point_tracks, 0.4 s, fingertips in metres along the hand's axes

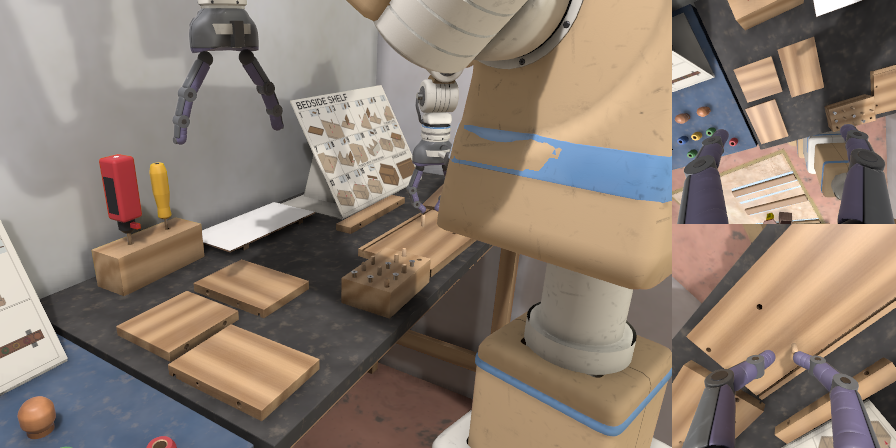R 206 -39 1138, 0 93 36, -98 7 -18, 20, tips 0 -18 146, 0 18 146. L -141 -132 705, 0 94 35, 76 -23 61, 126, tips 0 75 146, 0 -74 147. Base. Camera 430, 0 -93 -36
0: (433.4, 151.1, 1.095)
1: (438.3, 204.6, 1.142)
2: (421.0, 205.7, 1.135)
3 thumb: (0.000, -0.018, 0.146)
4 index: (0.000, 0.018, 0.146)
10: (223.7, 30.9, 0.663)
11: (275.1, 119.7, 0.750)
12: (179.5, 132.2, 0.660)
13 thumb: (0.000, 0.075, 0.146)
14 index: (0.000, -0.074, 0.147)
base: (0.000, 0.000, 0.000)

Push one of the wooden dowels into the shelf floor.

0: (434.0, 151.9, 1.097)
1: (439.0, 205.2, 1.144)
2: (421.5, 206.4, 1.136)
3 thumb: (0.000, -0.018, 0.145)
10: (223.4, 30.9, 0.662)
11: (275.0, 119.6, 0.749)
12: (179.4, 132.4, 0.660)
